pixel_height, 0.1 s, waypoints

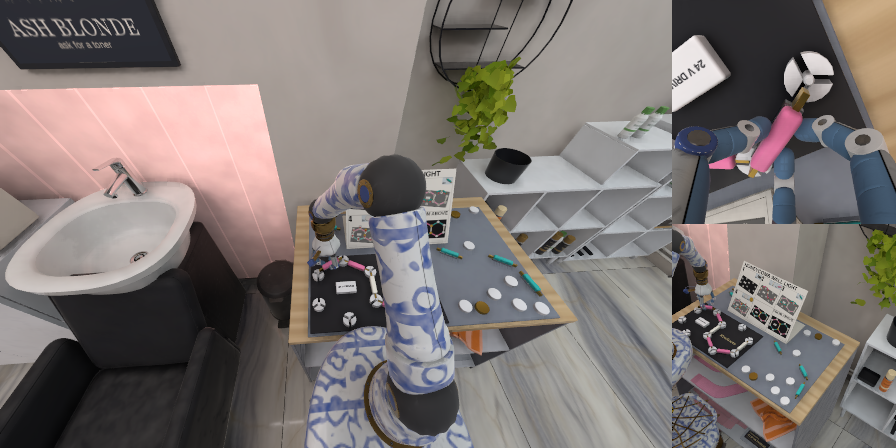R -27 688 448, 5 100 -3, -55 5 83, 21, tips 0 -20 146, 15 9 145, -16 9 145. Base. Head -4 47. Camera 748, 0 73 68, 100 0 0

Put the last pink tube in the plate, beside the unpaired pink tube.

R327262059500499500485t500507497i499494499m501495499 B500500500 E499500
